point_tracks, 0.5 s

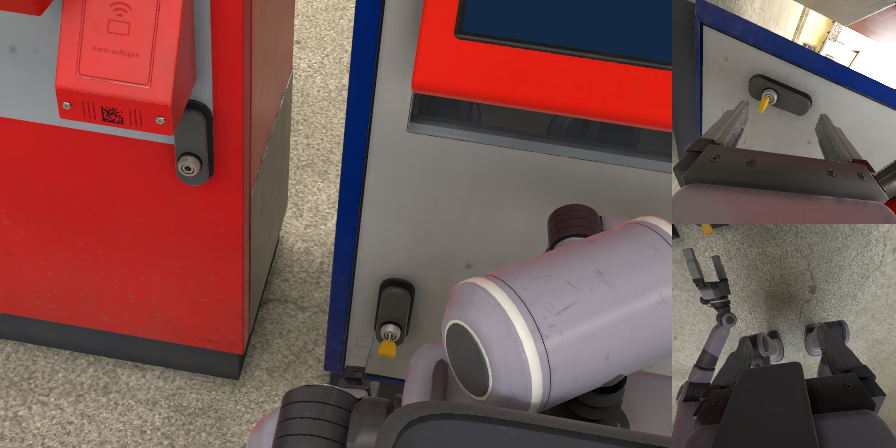R 267 160 1414, -6 70 71, 98 16 -7, 94. L 51 233 1773, 22 -62 75, -11 -78 -61, 94. Camera 1750, 6 -70 -71
0: (558.2, 285.3, 1.328)
1: (495.6, 338.1, 1.418)
2: (582.5, 353.1, 1.410)
10: (350.6, 420.3, 1.682)
11: (362.9, 340.1, 1.738)
12: (369.3, 389.0, 1.808)

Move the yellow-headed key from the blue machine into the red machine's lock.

0: (558.1, 285.3, 1.328)
1: (495.6, 338.1, 1.418)
2: (582.5, 353.1, 1.410)
10: (357.2, 426.8, 1.721)
11: (384.6, 351.0, 1.769)
12: (378.3, 395.7, 1.844)
